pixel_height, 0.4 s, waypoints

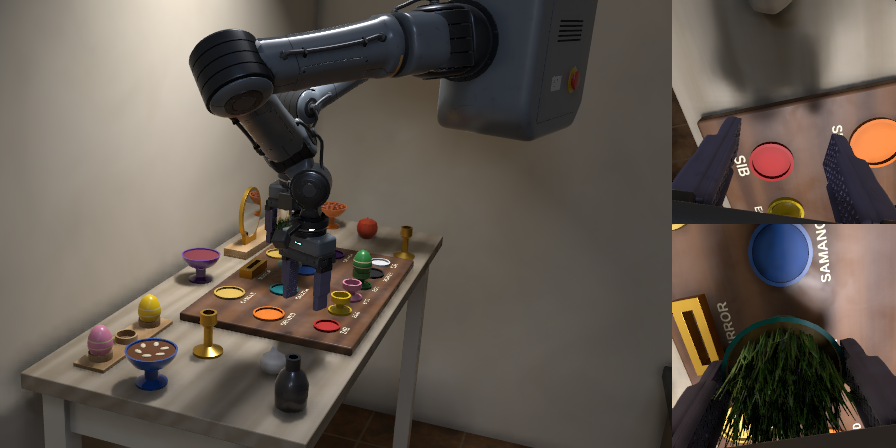R -62 521 1543, 0 100 0, 95 0 -31, 83. L -20 536 1272, 0 100 0, -76 0 65, 64. Base. Camera 634, 2 30 95, 100 -7 0

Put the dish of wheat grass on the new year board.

R285255096500500500495 L280324078500500500500 B500500500
